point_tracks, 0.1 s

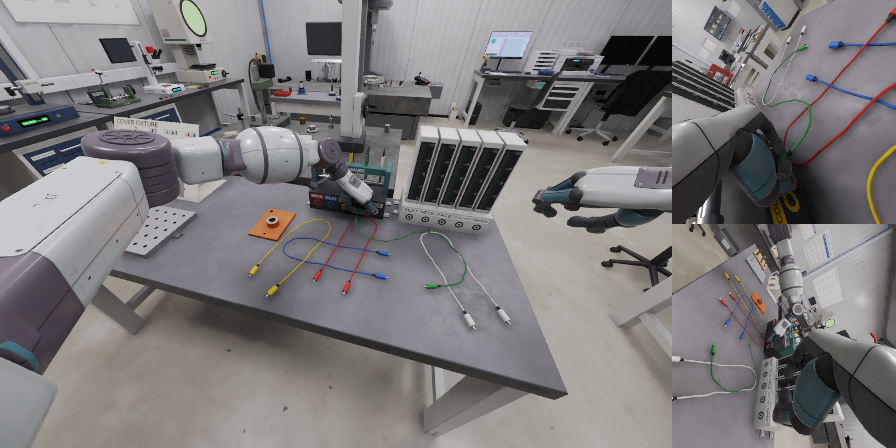R 431 -13 433, 12 31 94, -85 -46 26, 9, tips 24 37 133, 26 79 135, 8 54 93. L 85 -46 829, 11 53 84, -91 -29 30, 1, tips 29 -44 133, 28 -74 135, 9 -56 78. Base. Camera 535, 0 -76 -65
0: (625.9, 187.8, 0.320)
1: (566.0, 219.7, 0.429)
2: (549.3, 212.9, 0.437)
3: (0.024, 0.037, 0.133)
4: (0.026, 0.079, 0.135)
5: (0.008, 0.054, 0.093)
10: (356.8, 189.2, 0.728)
11: (355.2, 209.7, 0.832)
12: (360.5, 211.2, 0.826)
13: (0.029, -0.044, 0.133)
14: (0.028, -0.074, 0.135)
15: (0.009, -0.056, 0.078)
base: (0.000, 0.000, 0.000)

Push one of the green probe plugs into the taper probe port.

0: (625.8, 187.6, 0.320)
1: (566.0, 219.5, 0.430)
2: (549.2, 212.7, 0.437)
3: (0.024, 0.037, 0.134)
4: (0.027, 0.079, 0.136)
10: (356.7, 187.6, 0.727)
11: (354.8, 208.3, 0.831)
12: (360.6, 210.0, 0.824)
13: (0.029, -0.040, 0.133)
14: (0.027, -0.076, 0.135)
